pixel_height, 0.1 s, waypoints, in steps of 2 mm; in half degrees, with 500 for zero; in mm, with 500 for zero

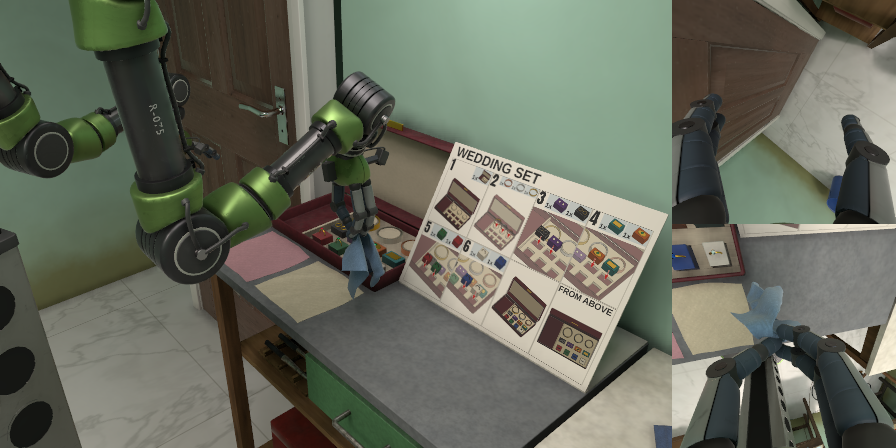R 17 529 957, 12 98 -16, 61 -21 -77, 0, tips 0 -11 143, 12 1 146, -12 -4 144. L -363 609 1396, 24 88 41, -44 48 -76, 126, tips 0 75 145, 12 -74 147, -12 -74 147. Camera 1514, -2 47 88, 100 4 0

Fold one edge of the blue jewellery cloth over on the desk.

R356229493500500500501t500510496i500489495m500495498 L195176453500500500500
